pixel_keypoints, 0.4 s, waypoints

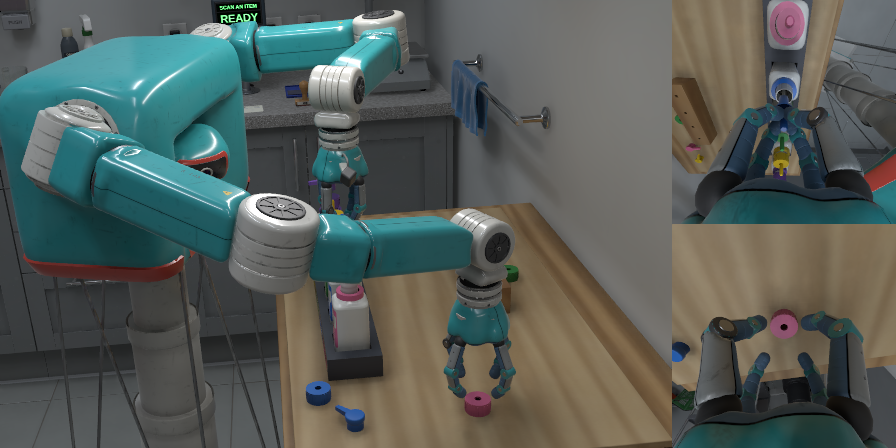R 198 217 1196, 5 92 38, 62 27 -73, 53, tips 0 -33 123, 33 0 123, 0 33 123, -33 0 123. L 10 -3 1350, 4 92 39, -60 33 -73, 2, tips 0 8 122, 8 0 123, 0 -8 123, -7 0 123. Base. Camera 730, -5 -92 -38

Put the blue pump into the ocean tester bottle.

R641617500620714501661748499t500500500i500500500m500500500r500500500 L502398503502508505508503502t500485491i477500484m500524483r525500482 B500500500
